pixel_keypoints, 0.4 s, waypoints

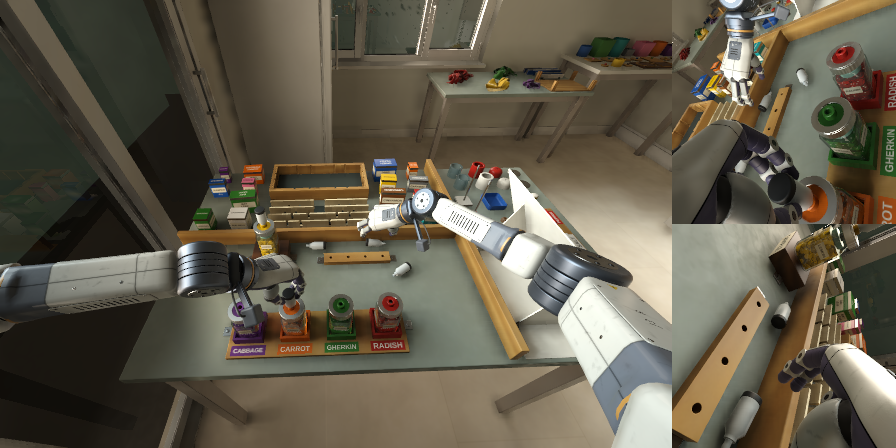R 131 27 848, 0 34 94, -100 -4 2, 74, tips 15 2 124, 24 92 125, 6 92 125, -10 40 66, -21 39 60. L -104 157 585, 4 69 73, -74 51 -44, 15, tips 13 -32 123, 24 -63 125, 4 -61 123, -10 -43 56, -22 -42 51. Base. Camera 700, 0 -70 -72

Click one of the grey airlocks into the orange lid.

R546491505556512504524510504t500500500i500500500m500500500r500500500l500500500 L442560512448612513456603503t507463481i497520492m501516492r500500500l500500500 B500500500
